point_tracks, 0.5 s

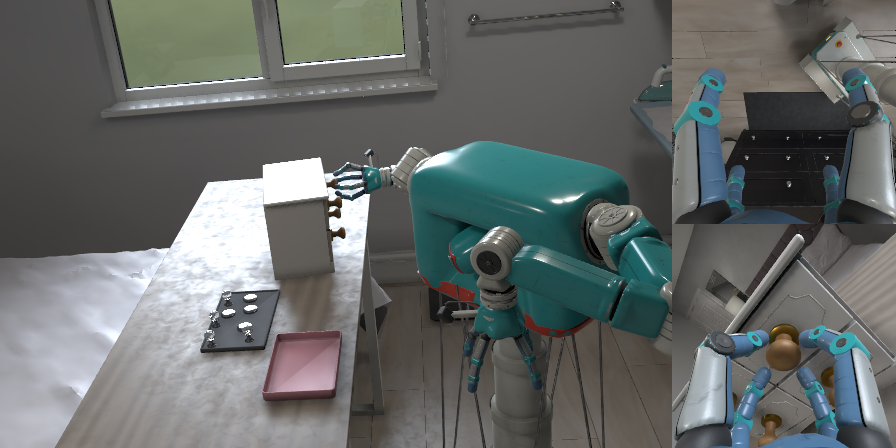R 6 -120 2430, -99 13 -4, 11 93 34, 42, tips 0 -28 123, 28 0 123, 0 28 123, -28 0 123. L 278 240 1380, 11 91 41, -65 -25 72, 126, tips 0 73 123, 73 0 123, 0 -73 123, -73 0 123. Base. Camera 1065, -11 -91 -41
0: (377.2, 177.4, 2.434)
1: (336.0, 172.5, 2.419)
2: (338.3, 192.5, 2.440)
3: (0.000, -0.028, 0.123)
4: (0.028, 0.000, 0.123)
5: (0.000, 0.028, 0.123)
6: (-0.028, 0.000, 0.123)
10: (498.2, 303.6, 1.331)
11: (467.2, 349.9, 1.433)
12: (536.0, 382.1, 1.327)
13: (0.000, 0.073, 0.123)
14: (0.073, 0.000, 0.123)
15: (0.000, -0.073, 0.123)
16: (-0.073, 0.000, 0.123)
base: (0.000, 0.000, 0.000)

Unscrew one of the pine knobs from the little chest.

0: (376.9, 177.5, 2.434)
1: (335.9, 175.5, 2.431)
2: (337.8, 189.9, 2.429)
3: (0.000, -0.018, 0.121)
4: (0.015, 0.000, 0.120)
5: (0.000, 0.015, 0.120)
6: (-0.015, 0.000, 0.120)
10: (498.3, 303.7, 1.331)
11: (467.3, 349.9, 1.432)
12: (536.0, 382.2, 1.327)
